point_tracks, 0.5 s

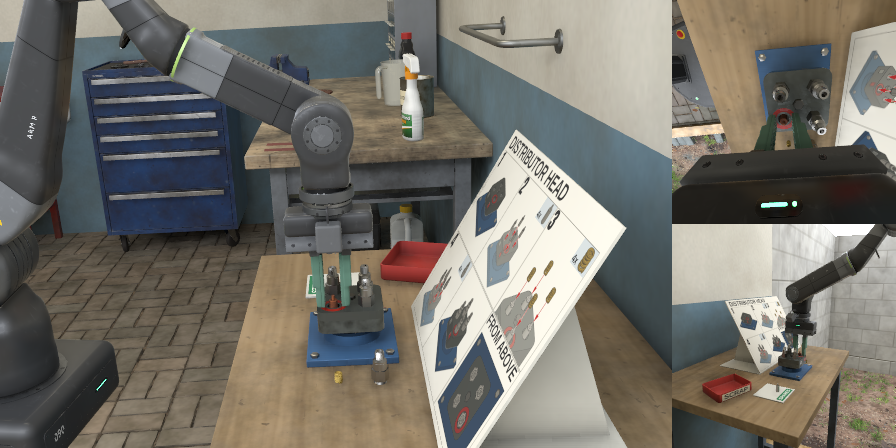R -4 96 983, 6 95 32, 100 -6 -1, 21. Base. Camera 475, -5 -95 -31
0: (326.7, 208.9, 0.945)
1: (316.6, 295.8, 0.983)
2: (347.7, 294.1, 0.982)
base: (0.000, 0.000, 0.000)

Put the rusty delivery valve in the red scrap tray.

0: (326.2, 198.1, 0.941)
1: (324.1, 285.3, 0.979)
2: (339.5, 284.4, 0.979)
